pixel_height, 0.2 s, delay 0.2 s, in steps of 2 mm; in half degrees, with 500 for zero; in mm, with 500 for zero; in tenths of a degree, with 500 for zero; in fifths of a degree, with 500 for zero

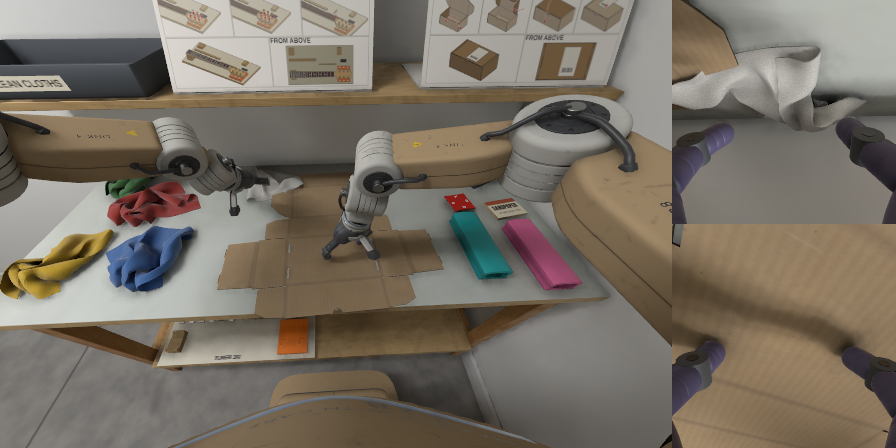R 23 491 342, -13 97 20, -87 -1 -50, 80, tips 0 -48 146, 0 48 146. L -254 419 520, -7 70 72, -100 0 -10, 69, tips 0 44 146, 0 -42 146. Base. Head -3 49. Camera 1309, 0 75 66, 100 0 0

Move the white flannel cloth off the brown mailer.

R344249405499500501501t500500501i500500501 L252182431501500500505t500502500i500497500 B500500500
